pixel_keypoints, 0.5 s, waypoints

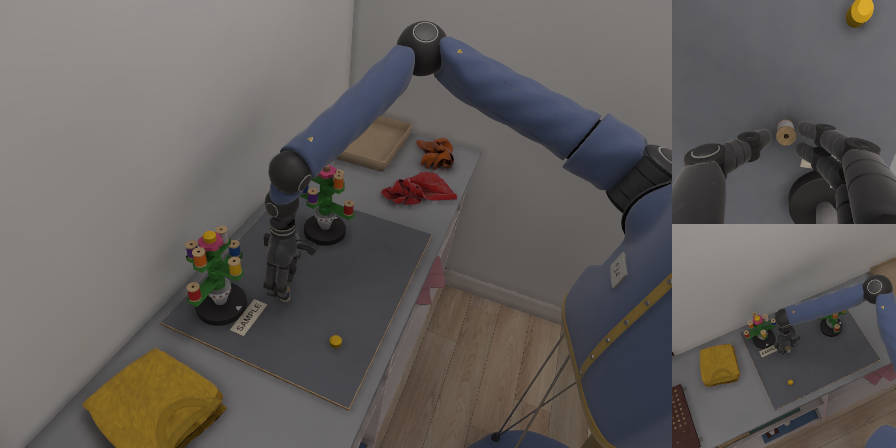R -132 154 1235, -4 77 64, -31 60 -74, 32, tips 0 -28 176, 15 26 178, -15 26 178. Base. Camera 987, 4 -76 -65

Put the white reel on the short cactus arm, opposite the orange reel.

R447546512453584514444607510t500500500i500500500m500500500 B500500500
